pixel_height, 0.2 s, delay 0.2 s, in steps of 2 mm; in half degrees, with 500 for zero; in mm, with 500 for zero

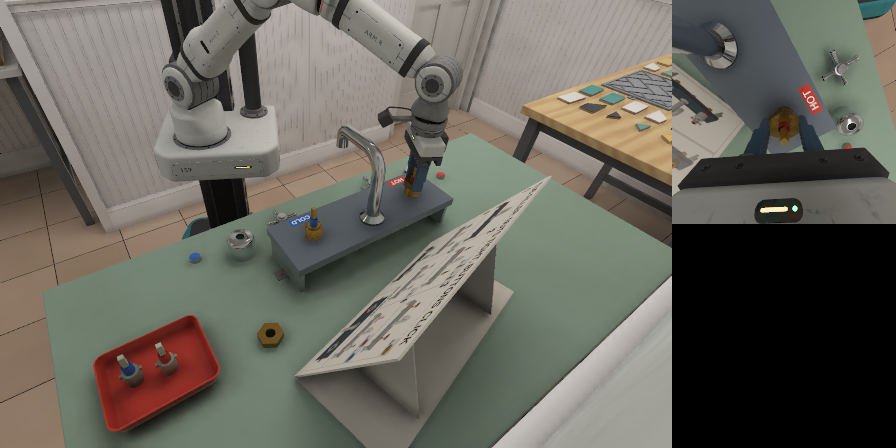R 198 482 669, 0 100 0, -12 0 99, 39. Camera 1414, 3 68 73, 100 -5 0

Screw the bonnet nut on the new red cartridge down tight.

R413179466499601499461
